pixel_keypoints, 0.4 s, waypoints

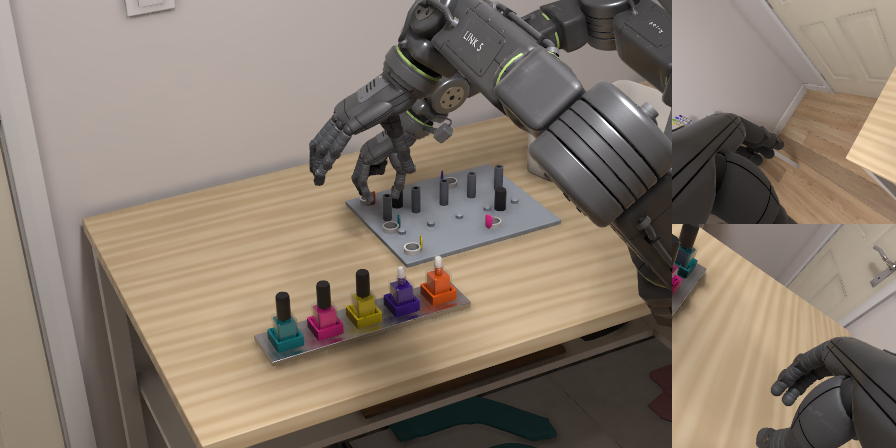R 74 -49 1798, 5 86 50, -100 7 -3, 27, tips 12 19 105, 20 59 106, 5 59 106, -8 34 55, -18 32 50. L 32 -64 1253, 4 86 50, 100 -4 -1, 81, tips 13 10 103, 18 -89 104, 3 -90 105, -11 -90 102, -24 -88 86. Base. Camera 993, -4 -86 -51

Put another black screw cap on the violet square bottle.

R557307574571397576544406568t500500500i500500500m500500500r500500500l500500499 L524265500572411500483417500 B500500500
